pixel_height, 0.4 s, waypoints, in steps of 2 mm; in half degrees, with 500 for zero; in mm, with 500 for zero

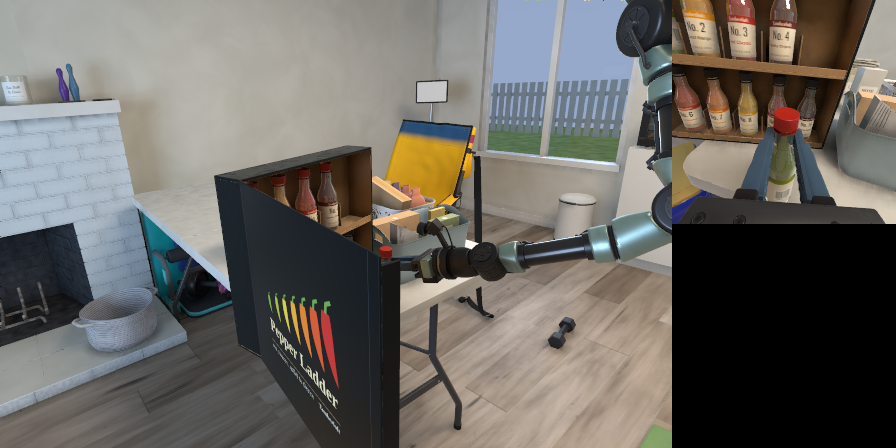R 96 399 863, -75 26 61, 64 0 77, 23. Camera 1271, -1 33 95, 100 5 0

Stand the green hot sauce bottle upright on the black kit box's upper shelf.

R386197510512500515477
